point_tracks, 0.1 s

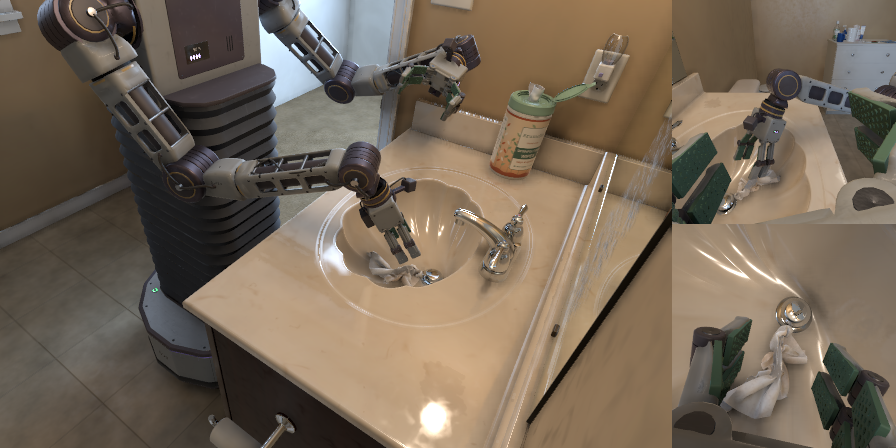R 151 42 941, 46 66 60, 13 62 -78, 69. L 198 -286 951, -56 65 -52, -81 -56 18, 112. Camera 1454, 5 -78 -62
0: (381.3, 205.2, 0.869)
1: (397.4, 229.1, 0.975)
2: (407.3, 254.9, 0.906)
10: (444.0, 73.3, 1.014)
11: (397.6, 83.2, 0.963)
12: (446.7, 112.3, 0.939)

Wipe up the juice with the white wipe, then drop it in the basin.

0: (376.4, 184.7, 0.835)
1: (392.6, 209.8, 0.947)
2: (404.6, 239.3, 0.867)
10: (443.9, 73.3, 1.013)
11: (397.4, 83.3, 0.963)
12: (446.6, 112.3, 0.939)
